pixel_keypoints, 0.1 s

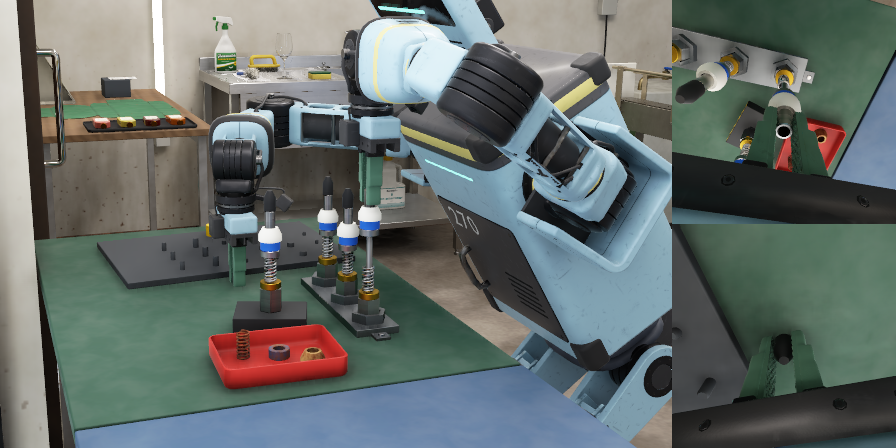R -172 93 1679, 0 97 26, 34 24 -91, 16. L 51 -43 1434, -1 97 24, 34 23 -91, 15. Base. Camera 531, 1 -97 -25

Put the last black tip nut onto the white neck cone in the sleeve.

R400478500400575496403580504 L533367505534487510530483501 B500500500
